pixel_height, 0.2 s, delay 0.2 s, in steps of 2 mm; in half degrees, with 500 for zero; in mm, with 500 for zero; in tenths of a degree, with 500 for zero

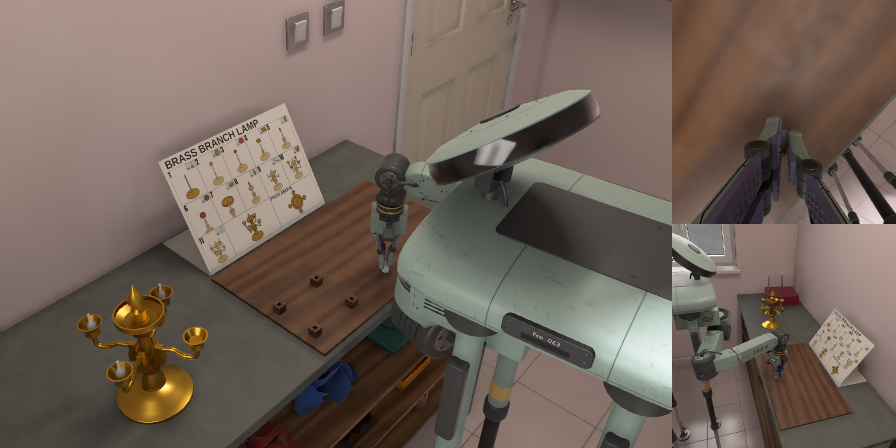R 139 1031 1262, 0 100 0, 99 0 -11, 4. Base. Camera 1903, 1 59 81, 100 -2 0

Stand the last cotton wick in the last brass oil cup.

R369256456500500500496 B500500500
